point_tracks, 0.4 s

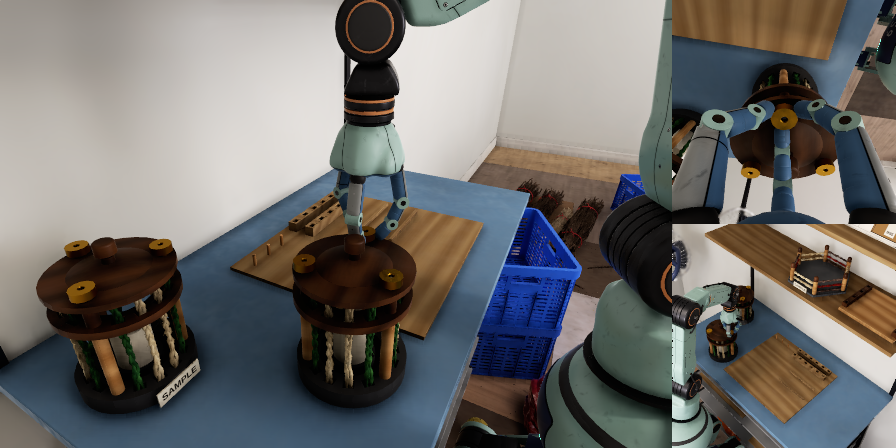R 40 8 556, 1 89 46, 63 35 -69, 23, tips 0 -20 147, 17 10 148, -18 7 147. Base. Camera 1258, 0 -88 -47
0: (366.9, 143.3, 0.500)
1: (353.9, 223.2, 0.571)
2: (375.3, 234.7, 0.541)
3: (0.000, -0.020, 0.147)
4: (0.017, 0.010, 0.148)
5: (-0.018, 0.007, 0.147)
base: (0.000, 0.000, 0.000)

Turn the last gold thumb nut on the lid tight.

0: (367.8, 145.1, 0.501)
1: (358.9, 226.6, 0.566)
2: (371.3, 233.5, 0.548)
3: (0.000, 0.002, 0.135)
4: (-0.011, -0.007, 0.128)
5: (0.010, -0.004, 0.129)
